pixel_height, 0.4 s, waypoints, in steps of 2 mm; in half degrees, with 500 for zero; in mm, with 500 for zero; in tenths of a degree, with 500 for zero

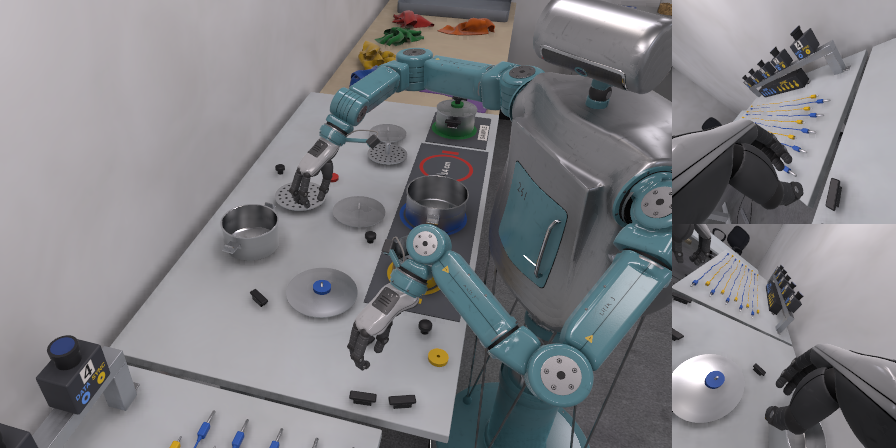R -53 749 1096, -6 100 -6, -76 -9 -65, 28, tips 15 25 124, 21 68 125, 4 68 125. L 60 800 687, -6 100 -6, 71 8 70, 28, tips 15 -25 124, 21 -69 125, 4 -69 125. Base. Camera 1796, 0 60 80, 100 0 0

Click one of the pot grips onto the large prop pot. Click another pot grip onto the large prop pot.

R274250480497500505499t500500500i500500499m500500500 L368372472494455504499t500500500i500500500m500500500 B500500500
